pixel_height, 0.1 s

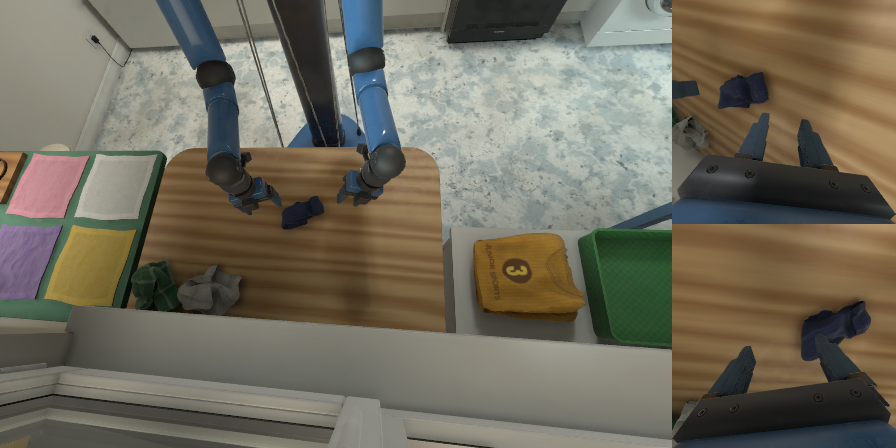R -313 800 336, 5 100 1, 98 -6 21, 84. L -60 798 343, -46 89 0, 89 46 -3, 41. Base. Camera 1028, -11 94 32, 99 12 0

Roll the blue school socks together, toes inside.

R272205223499499502504 L350199234500509492500 B500500500
